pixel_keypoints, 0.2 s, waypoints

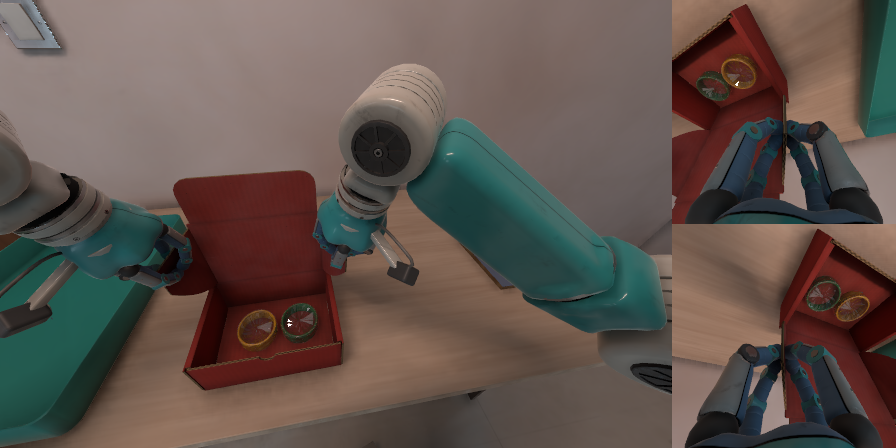R 4 40 347, -19 54 82, -95 -30 -3, 4, tips 0 -9 122, 8 0 122, 0 8 122, -8 0 122. L -230 62 319, 8 52 85, -87 46 -20, 3, tips 0 8 123, 8 0 123, 0 -8 123, -8 0 122. Base. Head -23 38. Camera 1199, 0 -79 -61

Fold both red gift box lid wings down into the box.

R514477470503545486491539491t500508496i489500494m500489494r511500494 L265509483337574493350562495t500492495i488500493m500513493r511501494 B500500500
